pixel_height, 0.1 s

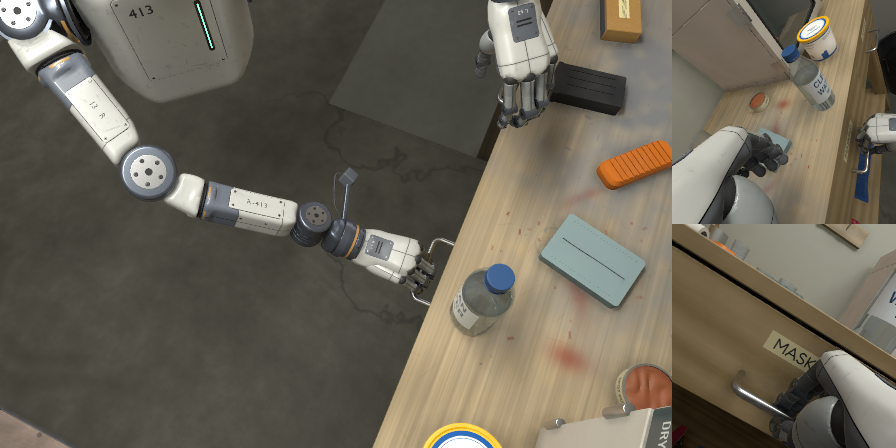R 126 955 320, 55 83 -9, 76 -55 -35, 0, tips 15 40 123, 20 57 127, 4 54 125, -13 53 123, -28 59 110. L 199 657 468, 0 100 0, -31 0 95, 71, tips 15 -4 124, 21 -89 126, 4 -91 125, -12 -91 122, -27 -92 108. Camera 985, -3 92 39, 100 3 0

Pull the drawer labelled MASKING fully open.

R399257028500500500499t502517493i499481493m500494497r502493497l501496499 L494103338500500500490t500493500i500504500m500504500r500505500l500505501
